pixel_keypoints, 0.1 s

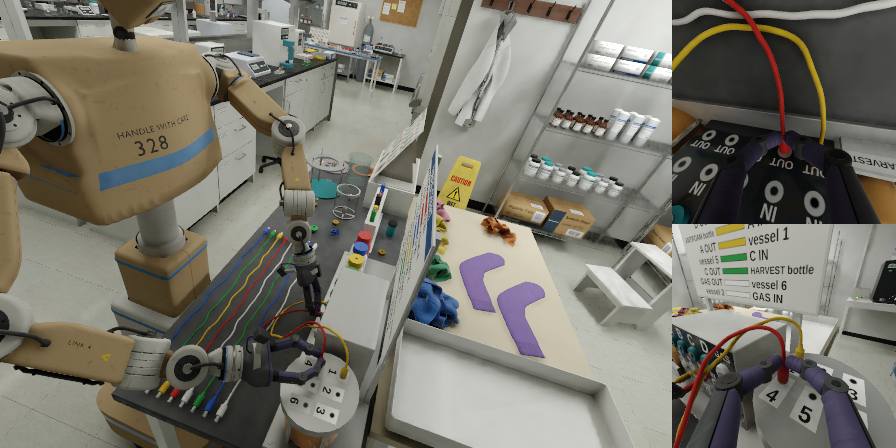R -38 269 630, 92 10 37, 24 59 -77, 2, tips 0 -10 146, 0 9 147. L -54 240 878, 19 95 25, 22 -29 93, 0, tips 0 8 146, 0 -9 147. Base. Camera 752, 16 -81 -57

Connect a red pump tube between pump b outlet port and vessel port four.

R418710514477700511478710519t500508497i500490496 L476568499486625495485629504t500489495i500519491
